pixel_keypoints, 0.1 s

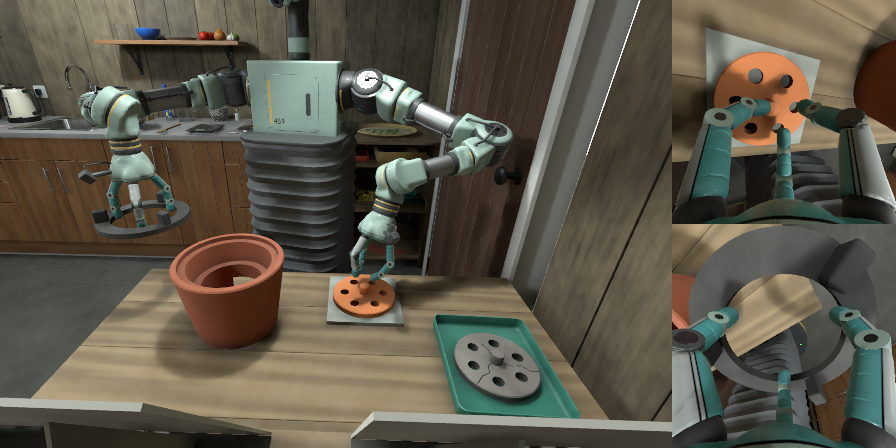R -462 -25 805, -2 90 44, -42 -40 81, 113, tips 0 -64 147, 55 32 149, -56 33 149. L 68 116 816, -30 94 18, -69 -9 -72, 37, tips 0 26 147, 23 -13 146, -23 -14 146. Base. Camera 557, 1 -90 -44

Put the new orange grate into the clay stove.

R296410499307503483309465513t500469490i546525473m455523473 L542502503519571500535571506i500499499m500500500 B500500500
